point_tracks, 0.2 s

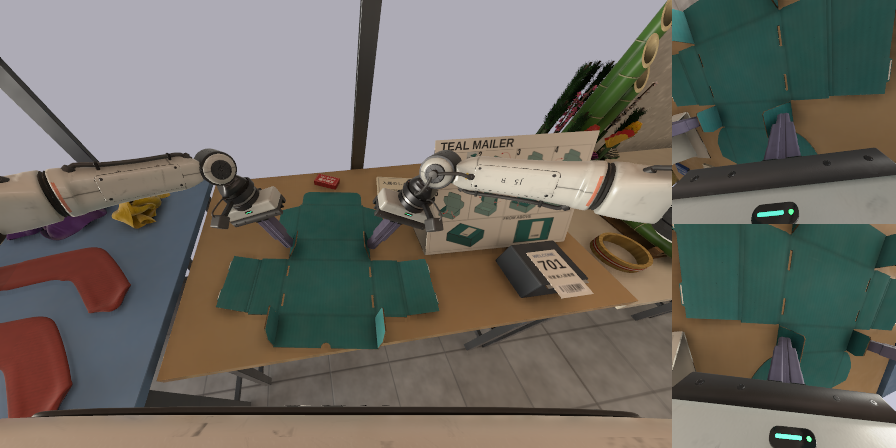R 99 51 602, -37 59 71, -93 -25 -28, 0. L -130 48 604, 38 60 70, -93 23 30, 0. Base. Head 0 50. Camera 540, 0 -64 -77
0: (397.3, 214.3, 0.516)
1: (375.0, 242.8, 0.605)
2: (368.4, 241.1, 0.599)
10: (259.4, 212.4, 0.520)
11: (283.5, 241.4, 0.607)
12: (289.9, 239.9, 0.601)
base: (0.000, 0.000, 0.000)
head: (0.001, 0.873)

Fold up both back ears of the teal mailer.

0: (391.1, 217.7, 0.525)
1: (370.0, 245.4, 0.614)
2: (363.5, 243.7, 0.608)
10: (265.7, 216.2, 0.528)
11: (288.6, 244.3, 0.616)
12: (295.0, 242.8, 0.610)
head: (0.003, 0.872)
